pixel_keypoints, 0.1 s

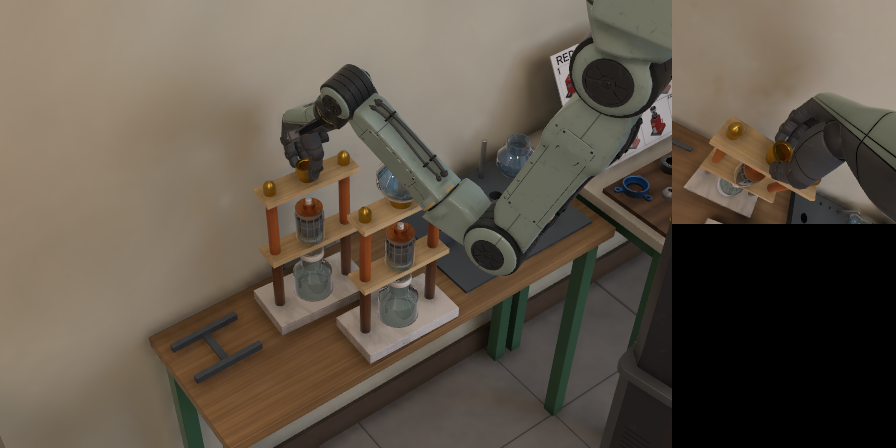R -55 -110 1808, 2 73 68, -50 -58 64, 30, tips 19 32 148, 31 81 150, 9 82 150, -14 52 68. Base. Camera 1509, -2 -73 -68

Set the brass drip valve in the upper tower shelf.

R467336502474421504465407499t502525492i498487496m500487495r500500500
